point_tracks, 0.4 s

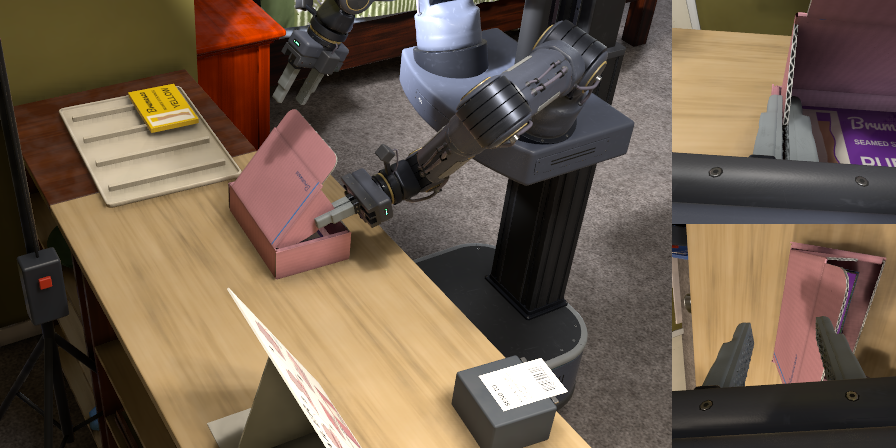R -81 -233 1743, -48 76 45, 66 -3 75, 49. L -28 -9 1738, -88 42 -21, -44 -56 70, 2. Base. Camera 1870, 4 -79 -61
0: (321.5, 38.9, 1.689)
1: (276.9, 93.3, 1.717)
2: (303.5, 96.1, 1.769)
10: (377.4, 190.9, 1.764)
11: (316.8, 214.6, 1.746)
12: (322.0, 221.6, 1.730)
base: (0.000, 0.000, 0.000)

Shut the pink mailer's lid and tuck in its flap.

0: (315.5, 61.3, 1.654)
1: (274.6, 119.1, 1.688)
2: (307.7, 123.7, 1.728)
10: (377.2, 191.2, 1.763)
11: (316.5, 215.1, 1.746)
12: (321.9, 222.3, 1.730)
